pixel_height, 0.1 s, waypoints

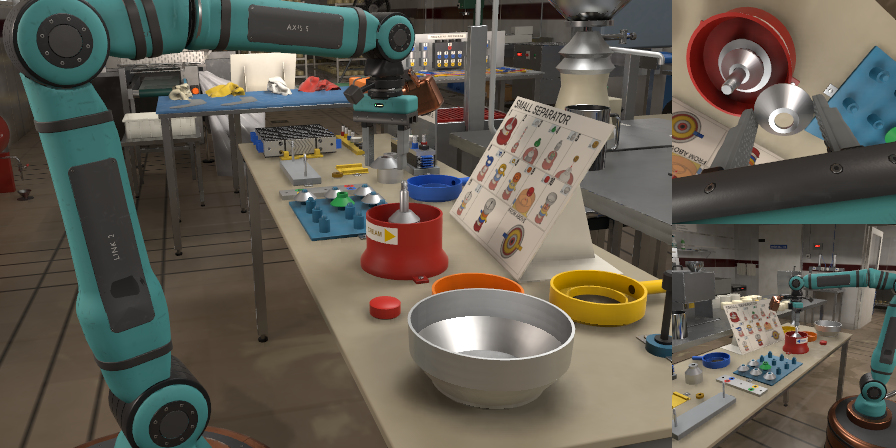R 85 266 1234, 0 100 1, -85 -1 53, 57. Camera 445, -1 30 95, 100 3 0

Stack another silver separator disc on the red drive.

R403170170499501499495
